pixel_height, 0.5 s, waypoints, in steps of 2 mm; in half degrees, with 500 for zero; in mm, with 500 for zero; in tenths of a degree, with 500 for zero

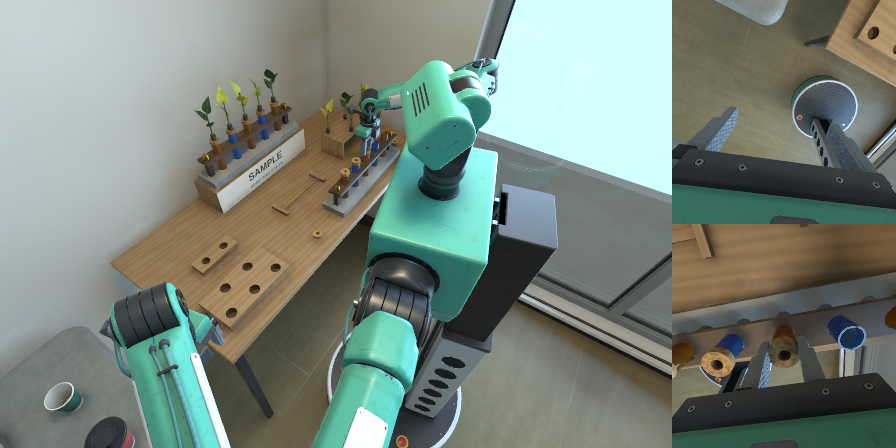R 122 849 1151, -1 100 0, 55 0 84, 32. L -240 630 213, 0 100 0, 35 0 94, 110. Base. Camera 1852, 0 75 66, 100 0 0

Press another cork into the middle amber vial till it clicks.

R365149501500500500490 L198371611500500500500 B500500500
